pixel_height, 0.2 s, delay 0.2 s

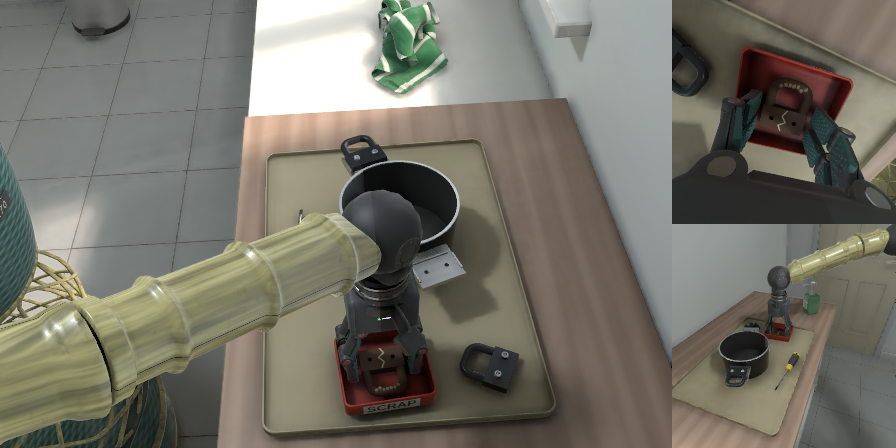R 17 806 522, 0 100 0, -99 0 -14, 65. Camera 836, -4 73 68, 100 5 0

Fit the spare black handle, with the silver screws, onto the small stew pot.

R380351037500500500496
